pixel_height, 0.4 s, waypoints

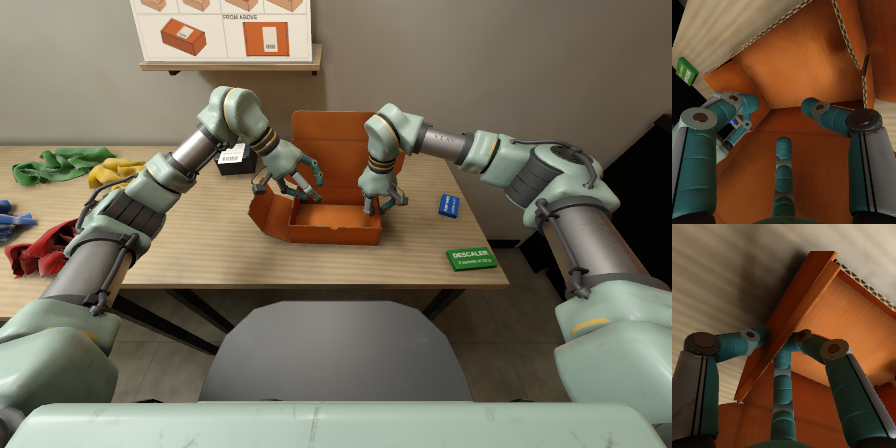R 102 462 431, -1 100 0, -100 -1 2, 6, tips 0 -23 143, 5 1 142, -4 0 142. L -63 392 434, 53 85 -1, -85 53 2, 50, tips 0 28 147, 31 -18 148, -30 -17 148. Base. Head 0 50. Camera 518, 0 77 64, 100 0 0

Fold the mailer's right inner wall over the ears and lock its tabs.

R371210056500500499519t500525486i469484471m530485472 L311191125500500500476t500494499i487508499m512507499 B500500500
